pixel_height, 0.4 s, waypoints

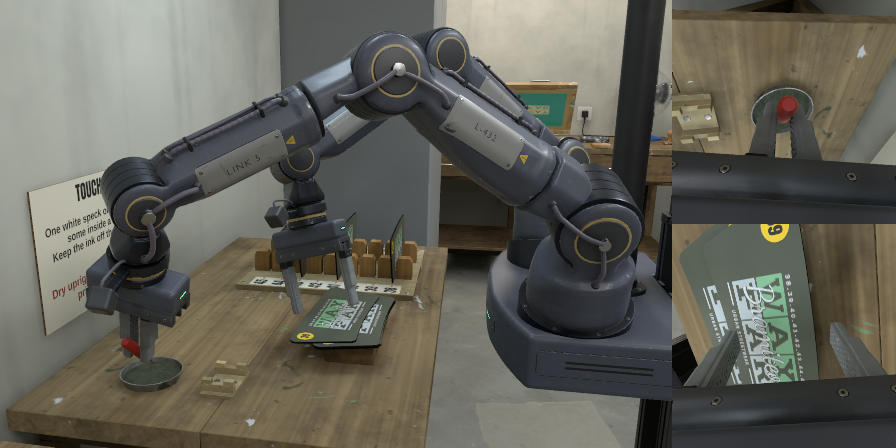R -20 355 925, 20 95 -23, -91 27 31, 84. L -250 344 734, -16 94 30, -95 -23 20, 12. Base. Camera 415, 0 24 97, 100 1 0

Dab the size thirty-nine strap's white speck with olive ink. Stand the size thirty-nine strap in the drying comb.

R322295065462517461500 L138347072500500500489
